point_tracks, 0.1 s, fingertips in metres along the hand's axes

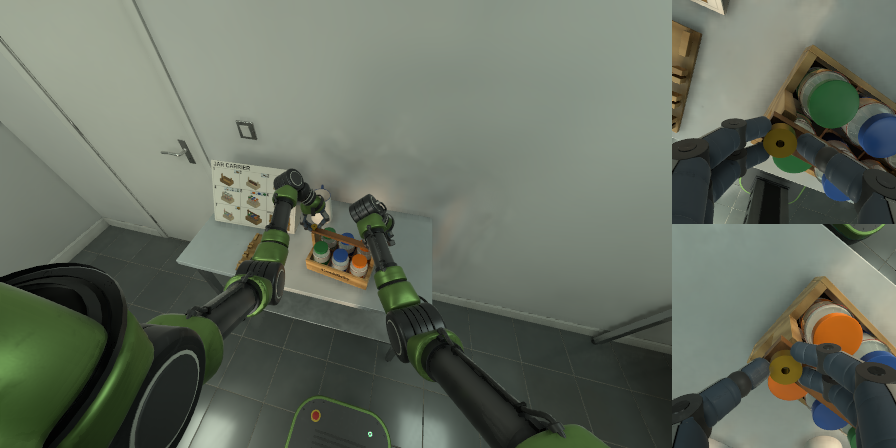R 151 81 907, 0 64 76, -91 32 -27, 18, tips 0 -19 143, 12 14 145, -12 18 145. L -83 7 970, 0 65 76, 100 -6 6, 19, tips 0 18 144, 12 -19 147, -12 -18 146. Base. Head 15 49. Camera 935, 0 -65 -76
0: (380.2, 224.1, 0.815)
1: (380.1, 243.2, 0.912)
2: (371.2, 246.7, 0.902)
3 thumb: (0.000, -0.019, 0.143)
4 index: (0.012, 0.014, 0.145)
5 middle: (-0.012, 0.018, 0.145)
10: (311.7, 203.2, 0.879)
11: (318.9, 224.5, 0.971)
12: (308.9, 225.2, 0.969)
13 thumb: (0.000, 0.018, 0.144)
14 index: (0.012, -0.019, 0.147)
15 middle: (-0.012, -0.018, 0.146)
base: (0.000, 0.000, 0.000)
head: (0.258, 0.859)

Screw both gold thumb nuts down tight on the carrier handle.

0: (380.1, 224.1, 0.815)
1: (379.9, 243.2, 0.912)
2: (371.3, 246.6, 0.902)
3 thumb: (0.000, -0.018, 0.143)
4 index: (0.012, 0.013, 0.145)
5 middle: (-0.012, 0.017, 0.145)
10: (311.6, 203.1, 0.879)
11: (318.8, 224.5, 0.971)
12: (308.7, 225.1, 0.969)
14 index: (0.012, -0.018, 0.146)
15 middle: (-0.012, -0.017, 0.146)
head: (0.256, 0.859)
